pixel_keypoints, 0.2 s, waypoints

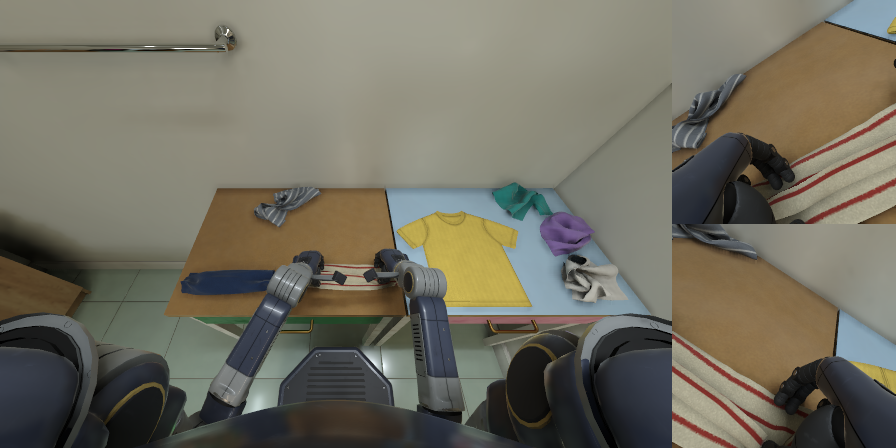R 136 150 693, -14 58 80, 0 -81 59, 35, tips 16 22 124, 24 72 125, 6 71 124, -10 40 66, -22 39 60. L -54 155 689, 14 59 80, 0 81 -59, 37, tips 15 -20 124, 24 -71 126, 6 -72 124, -10 -40 66, -21 -39 60. Base. Head 0 54. Camera 1448, 0 -58 -81

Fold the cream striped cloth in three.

R556545500544588494542559505t498493500i500500501m500511502r499500499l500500500 L473548500481591495482561504t500499501i500498500m500491502r500500500l500500500 B500500500 E499500
